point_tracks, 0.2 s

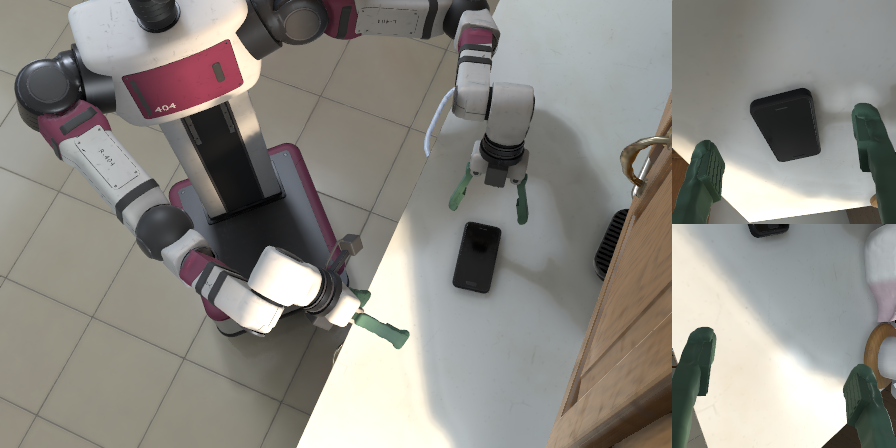R 67 143 1266, 69 36 63, 47 45 -76, 100. L 256 -27 1389, -4 72 70, 96 21 -17, 100. Camera 1355, -8 -38 -92
0: (323.8, 293.0, 1.190)
1: (359.4, 296.5, 1.312)
2: (399.1, 338.5, 1.220)
10: (500.1, 151.4, 1.305)
11: (523.4, 214.2, 1.379)
12: (452.4, 199.5, 1.399)

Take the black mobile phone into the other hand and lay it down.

0: (323.7, 292.6, 1.190)
1: (359.4, 296.3, 1.311)
2: (399.0, 338.3, 1.220)
10: (505.7, 128.3, 1.289)
11: (528.6, 193.3, 1.363)
12: (456.7, 178.4, 1.383)
